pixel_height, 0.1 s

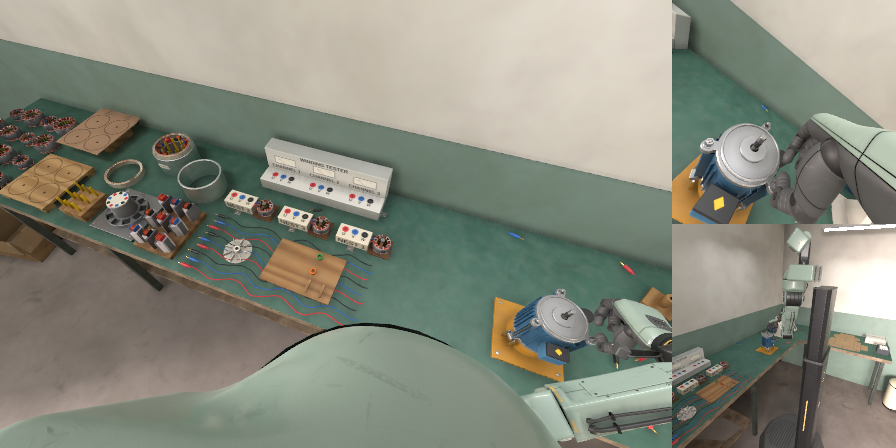R 611 715 203, 2 100 5, 39 -5 92, 6, tips 22 38 129, 24 74 131, 8 52 90, -13 48 80. Base. Head 19 54. Camera 923, 0 81 58, 100 0 0

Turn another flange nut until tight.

R594337190500483500499t500500500i500500500m500500500r500500500 B500500500 E499500
